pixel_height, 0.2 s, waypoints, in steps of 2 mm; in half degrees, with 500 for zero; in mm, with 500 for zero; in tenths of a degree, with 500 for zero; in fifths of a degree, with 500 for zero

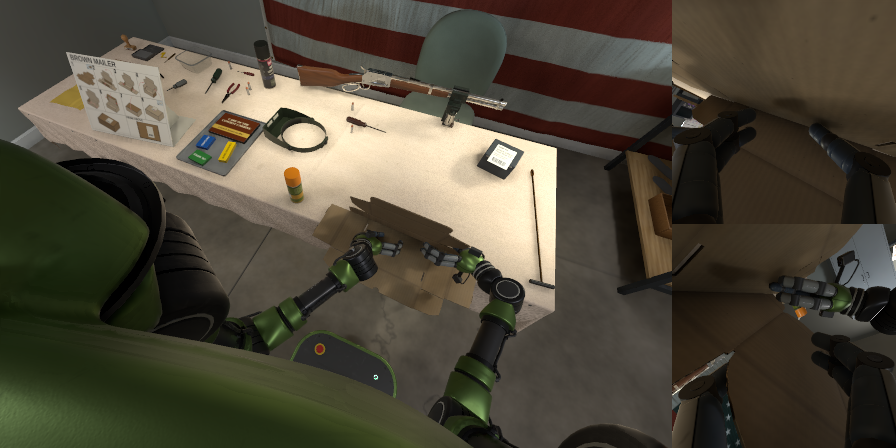R 291 720 350, -81 12 57, -57 -40 -72, 56, tips 0 -36 145, 12 38 146, -12 38 146. L 180 795 396, 72 56 40, -64 31 70, 58, tips 0 37 145, 12 -38 147, -12 -38 147. Base. Head 24 60. Camera 1563, 0 87 50, 100 0 0

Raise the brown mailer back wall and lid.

R429244419498499503499t500500501i500500500m500500500 L387241379496500500507t500507501i500500500m500500500 B500500500 E499500
